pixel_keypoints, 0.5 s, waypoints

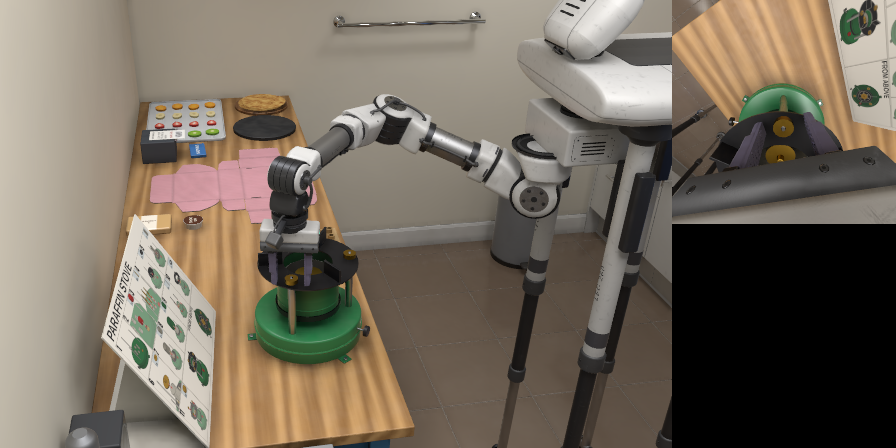R -90 107 1444, -2 87 48, -100 -4 4, 54. Base. Camera 1768, 1 -88 -48

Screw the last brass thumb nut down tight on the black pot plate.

R454482491475563492435560492 B500500500
